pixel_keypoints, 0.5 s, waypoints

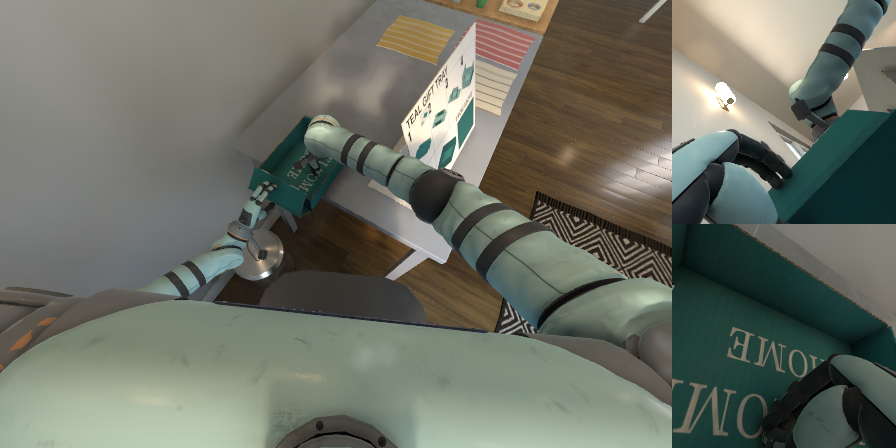R -63 -163 708, 11 58 81, -42 -71 56, 0, tips 10 29 103, 18 35 102, 4 38 103. L -175 -83 625, 50 -62 61, -16 62 77, 46, tips 13 -8 104, 17 -67 105, 4 -67 105. Base. Head 6 63. Camera 1400, -1 -39 -92

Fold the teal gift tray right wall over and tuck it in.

R473375508481427507478421506t501502500i501505502m499503501 L405479473438460487439436508t500497500i500499500m500498501 B500500500
